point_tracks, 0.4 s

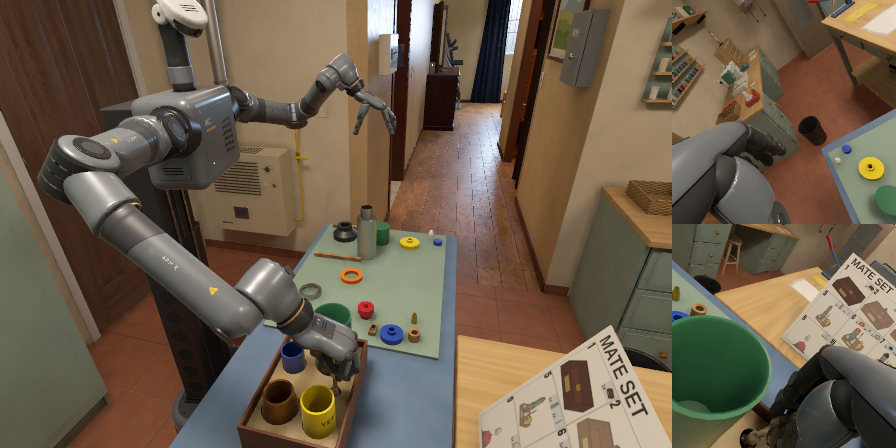R 0 264 665, 3 87 50, 98 6 -17, 7, tips 16 31 123, 24 54 125, 6 55 124, -13 40 60. L 126 -310 1213, 4 89 46, -99 -2 12, 96, tips 17 13 122, 29 -106 123, 6 -107 125, -18 -107 121. Base. Camera 663, -4 -89 -46
0: (333.1, 319.2, 0.606)
1: (328.1, 366.6, 0.668)
2: (342.5, 368.6, 0.663)
3: (0.016, 0.031, 0.123)
4: (0.024, 0.054, 0.125)
5: (0.006, 0.055, 0.124)
6: (-0.013, 0.040, 0.060)
10: (373.3, 92.1, 1.158)
11: (355.4, 130.2, 1.219)
12: (390.4, 129.8, 1.206)
13: (0.017, 0.013, 0.122)
14: (0.029, -0.106, 0.123)
15: (0.006, -0.107, 0.125)
16: (-0.018, -0.107, 0.121)
base: (0.000, 0.000, 0.000)

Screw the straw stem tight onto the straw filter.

0: (333.6, 320.1, 0.606)
1: (328.0, 367.1, 0.668)
2: (343.8, 369.3, 0.663)
3: (0.016, 0.029, 0.123)
4: (0.024, 0.055, 0.125)
5: (0.006, 0.057, 0.125)
6: (-0.013, 0.040, 0.061)
10: (373.2, 92.0, 1.157)
11: (355.3, 130.1, 1.219)
12: (390.3, 129.8, 1.206)
